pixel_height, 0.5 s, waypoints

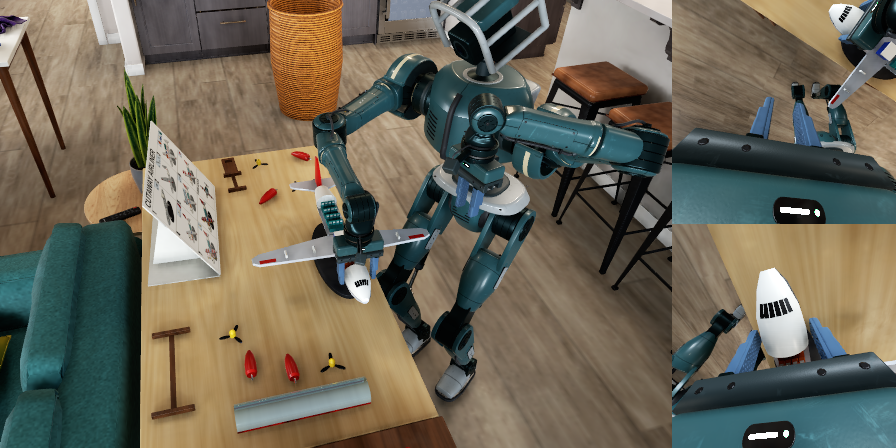R 57 954 959, 0 100 0, -97 0 -24, 68. L 273 692 899, -1 100 -1, -49 0 87, 29. Base. Camera 1069, 0 64 77, 100 -1 0

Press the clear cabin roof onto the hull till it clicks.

R354260161500492500500 L466205377
